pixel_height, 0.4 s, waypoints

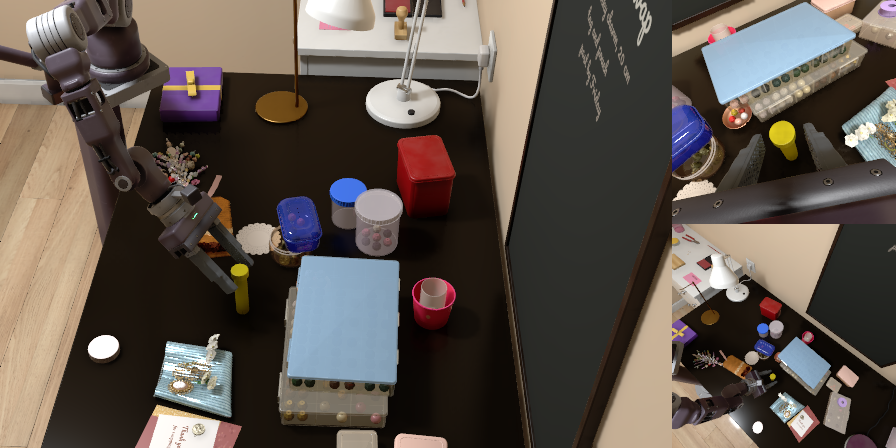R -155 1184 1109, 63 73 -26, -37 0 -93, 53. Camera 1278, 1 69 72, 100 -1 0

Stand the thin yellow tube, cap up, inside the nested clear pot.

R235273093500501500471
